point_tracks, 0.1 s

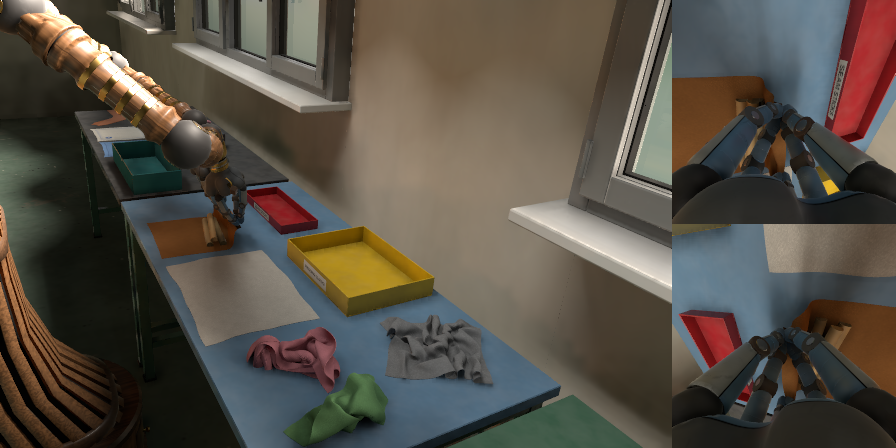R -317 -20 1799, 21 84 51, -93 1 37, 5, tips 0 -9 183, 10 1 182, 0 16 179, -7 4 183. L -401 -93 1953, 20 84 51, 30 -55 78, 4, tips 0 7 183, 11 -1 181, 0 -16 179, -7 -4 182. Base. Camera 808, 6 -91 -40
0: (224.8, 184.2, 1.738)
1: (239.6, 216.8, 1.794)
2: (232.8, 216.9, 1.804)
3: (0.000, -0.009, 0.183)
4: (0.010, 0.001, 0.182)
5: (0.000, 0.016, 0.179)
6: (-0.007, 0.004, 0.183)
10: (209.1, 165.8, 1.892)
11: (221.5, 194.7, 1.962)
12: (218.3, 198.2, 1.944)
13: (0.000, 0.007, 0.183)
14: (0.011, -0.001, 0.181)
15: (0.000, -0.016, 0.179)
16: (-0.007, -0.004, 0.182)
base: (0.000, 0.000, 0.000)

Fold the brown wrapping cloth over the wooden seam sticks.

0: (219.4, 185.0, 1.731)
1: (234.9, 217.1, 1.789)
2: (229.5, 217.3, 1.797)
3: (0.000, 0.006, 0.175)
4: (-0.008, 0.000, 0.172)
5: (0.000, 0.004, 0.173)
6: (0.011, 0.000, 0.173)
10: (203.8, 166.3, 1.886)
11: (217.6, 194.7, 1.956)
12: (214.9, 197.8, 1.941)
13: (0.000, -0.008, 0.174)
14: (-0.006, 0.000, 0.171)
15: (0.000, -0.004, 0.172)
16: (0.011, 0.000, 0.173)
